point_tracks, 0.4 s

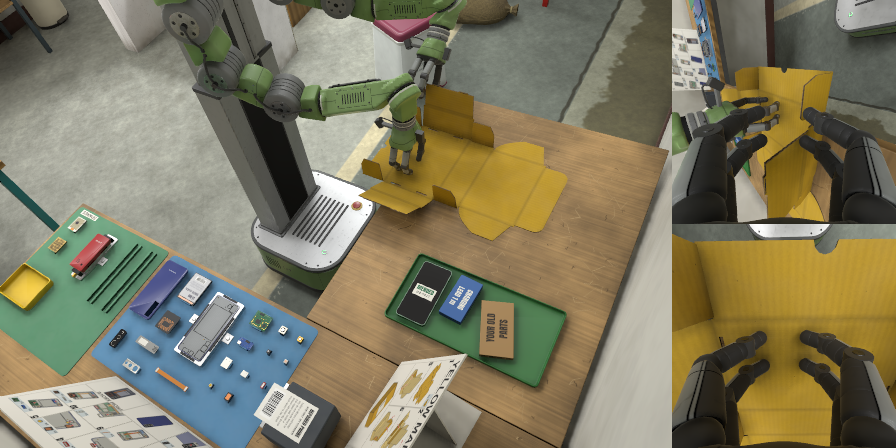R 204 -174 1463, 18 57 80, 53 -74 41, 35, tips 19 -26 146, 18 25 146, -18 25 146, -18 -25 146. L 237 -369 1474, -28 93 23, 49 -7 87, 41, tips 18 28 146, 18 -29 147, -18 -28 147, -18 27 146. Base. Camera 1128, -17 -57 -80
0: (404.3, 130.5, 1.367)
1: (402.9, 168.0, 1.451)
2: (412.1, 154.4, 1.474)
3: (0.019, -0.026, 0.146)
4: (0.018, 0.025, 0.146)
5: (-0.018, 0.025, 0.146)
6: (-0.018, -0.025, 0.146)
10: (432.3, 49.7, 1.446)
11: (422.3, 94.1, 1.500)
12: (414.8, 90.9, 1.447)
13: (0.018, 0.028, 0.146)
14: (0.018, -0.029, 0.147)
15: (-0.018, -0.028, 0.147)
16: (-0.018, 0.027, 0.146)
base: (0.000, 0.000, 0.000)

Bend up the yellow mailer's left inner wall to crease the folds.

0: (403.9, 133.2, 1.376)
1: (401.9, 170.5, 1.460)
2: (411.6, 156.3, 1.484)
3: (0.018, -0.027, 0.146)
4: (0.018, 0.027, 0.146)
5: (-0.018, 0.027, 0.147)
6: (-0.018, -0.027, 0.147)
10: (416.3, 53.6, 1.494)
11: (402.7, 94.7, 1.556)
12: (392.0, 90.5, 1.508)
13: (0.018, 0.028, 0.147)
